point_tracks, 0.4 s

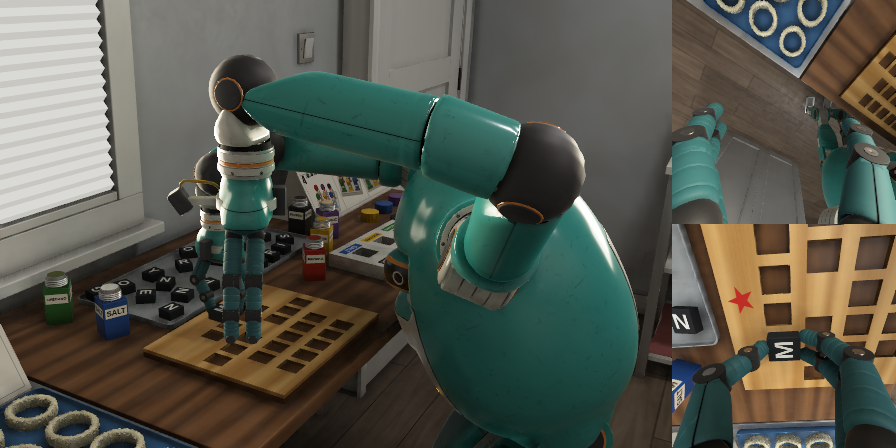R -194 141 1237, -2 95 32, 87 17 -46, 31, tips 0 -24 145, 12 24 146, -12 24 147. L -98 84 821, -2 95 33, -2 -33 95, 126, tips 0 75 145, 12 -74 147, -12 -74 147. Base. Camera 606, 2 -95 -32
0: (219.0, 239.9, 1.199)
1: (209.5, 302.7, 1.249)
2: (233.6, 309.4, 1.226)
3: (0.000, -0.024, 0.145)
4: (0.012, 0.024, 0.146)
5: (-0.012, 0.024, 0.147)
10: (245.9, 195.8, 0.782)
11: (253.8, 272.3, 0.890)
12: (241.4, 327.2, 0.752)
13: (0.000, 0.075, 0.145)
14: (0.012, -0.074, 0.147)
15: (-0.012, -0.074, 0.147)
base: (0.000, 0.000, 0.000)

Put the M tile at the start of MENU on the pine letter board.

0: (219.2, 243.4, 1.201)
1: (213.0, 307.0, 1.248)
2: (230.1, 311.8, 1.231)
3: (0.000, -0.015, 0.142)
4: (0.012, 0.015, 0.144)
5: (-0.012, 0.015, 0.145)
